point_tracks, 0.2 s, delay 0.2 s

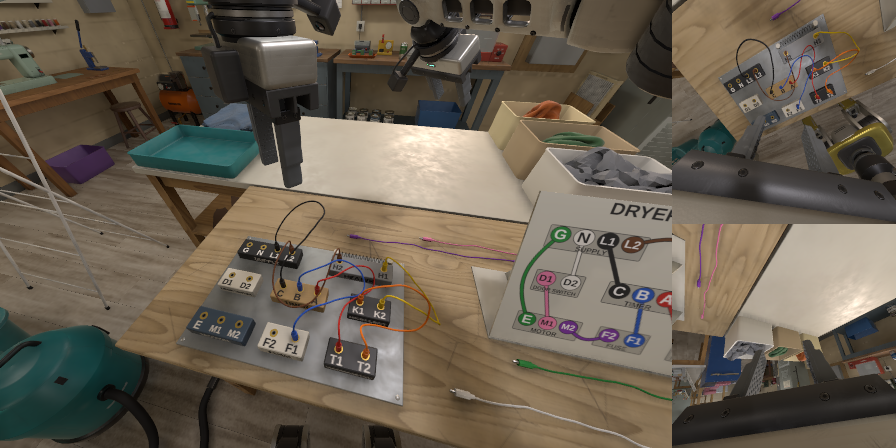R 242 -271 471, 58 25 78, -57 -56 60, 52. L -68 -72 271, -2 71 70, 60 57 -56, 52. Base. Head 0 45. Camera 1296, 0 -71 -71
0: (437.6, 44.5, 0.378)
1: (465.8, 98.0, 0.450)
2: (435.8, 90.5, 0.493)
10: (256.7, 33.9, 0.187)
11: (293.4, 176.7, 0.251)
12: (266.1, 151.6, 0.291)
base: (0.000, 0.000, 0.000)
head: (0.002, 0.785)

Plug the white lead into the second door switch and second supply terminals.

0: (450.0, 45.6, 0.381)
1: (474.1, 92.9, 0.461)
2: (442.4, 87.0, 0.499)
10: (268.9, 26.0, 0.181)
11: (299.9, 175.2, 0.243)
12: (268.6, 150.9, 0.281)
